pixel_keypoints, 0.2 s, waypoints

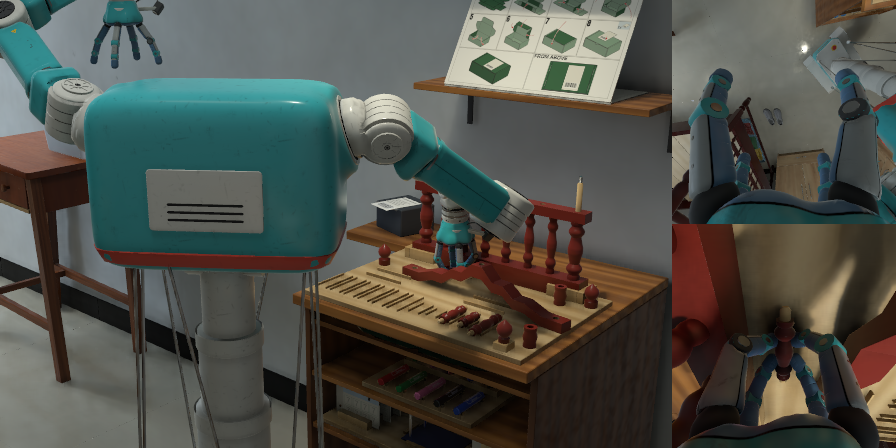R 275 107 2069, 6 93 36, -99 9 -6, 21, tips 0 -17 123, 18 0 123, 0 17 123, -18 0 123. L -462 -362 1986, 1 96 29, 99 2 -11, 126, tips 0 73 123, 73 0 123, 0 -73 123, -73 0 123. Base. Camera 746, -1 -95 -30

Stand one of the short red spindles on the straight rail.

R617494500624565500612567500t500514493i481500490m500481490r518500490 L287170500 B500500500
